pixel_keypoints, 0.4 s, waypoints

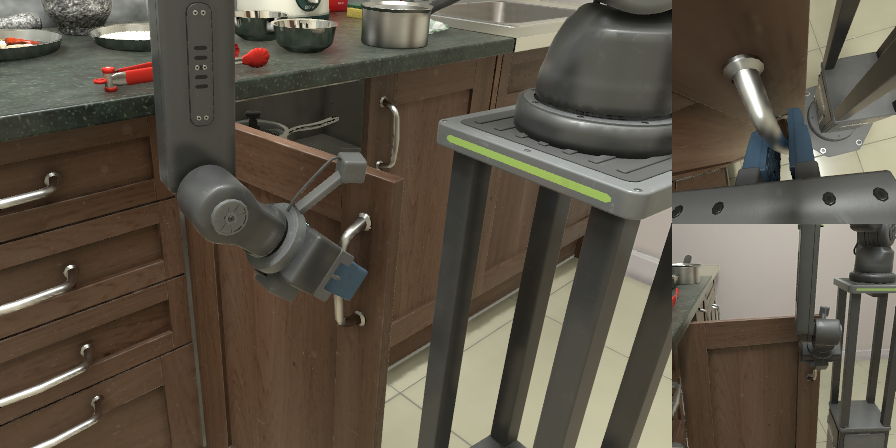R 9 58 642, 62 41 67, 56 37 -74, 11. Camera 1052, 3 -89 -45

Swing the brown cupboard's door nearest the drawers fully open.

R336560395425611411435625423
